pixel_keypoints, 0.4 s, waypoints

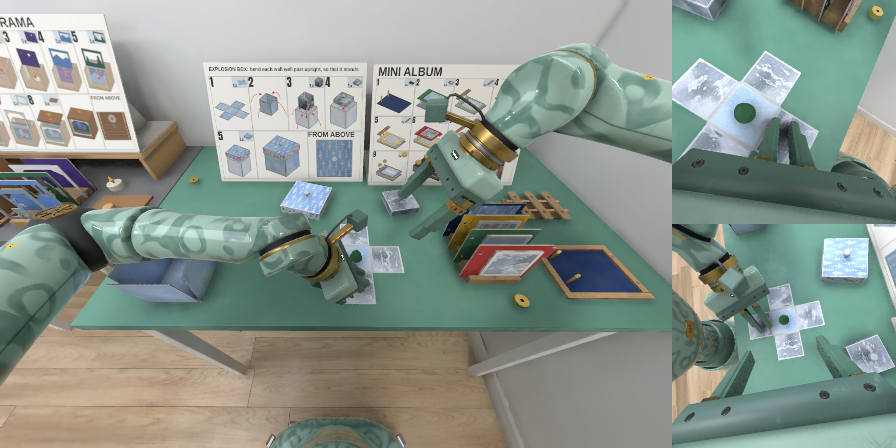R 129 -24 381, -50 58 65, -1 -75 66, 86. L 49 108 445, 55 39 74, 34 70 -63, 14. Base. Head 0 49. Camera 1263, 0 -66 -75

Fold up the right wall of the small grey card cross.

R637396500 L489557511526591509519571509 B500500500 E499500
